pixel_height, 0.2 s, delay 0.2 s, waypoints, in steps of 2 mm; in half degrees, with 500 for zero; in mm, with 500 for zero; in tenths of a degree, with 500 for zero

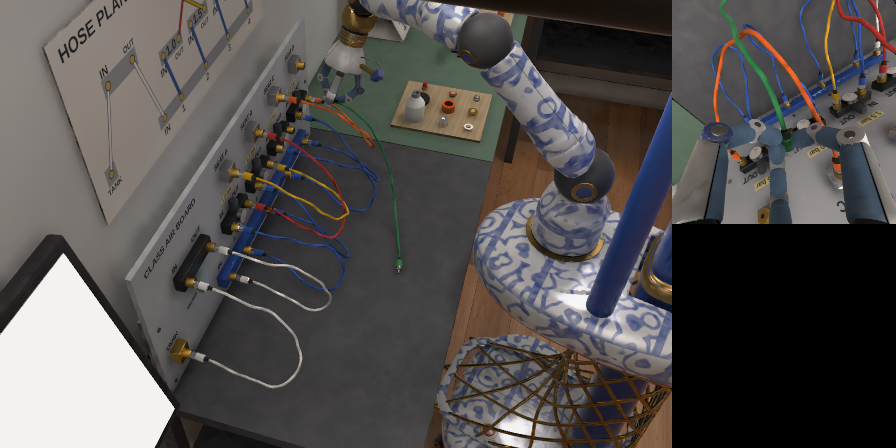R -19 952 1282, -28 94 -17, -91 -32 -27, 7, tips 0 -11 129, 8 12 131, -9 -4 129. Base. Camera 2029, -1 72 69, 100 1 0

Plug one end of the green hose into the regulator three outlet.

R318132494499498501493t500513492i482482483m520497485 B500500500
